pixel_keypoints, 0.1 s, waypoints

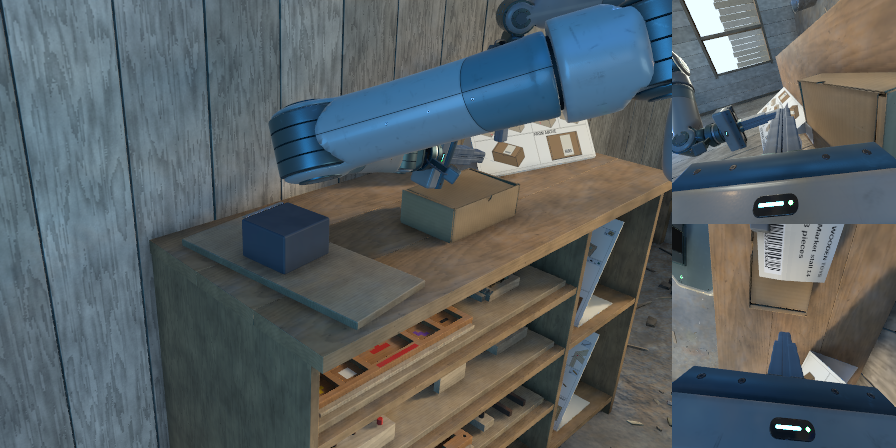R 369 -198 1513, -2 91 41, -67 -32 67, 0. L 287 -140 1381, 69 -4 72, -28 91 31, 0. Base. Camera 583, 3 -91 -41

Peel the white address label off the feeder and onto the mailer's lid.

R670288500666369500659366500 L605393501637406502640387501 B500500500
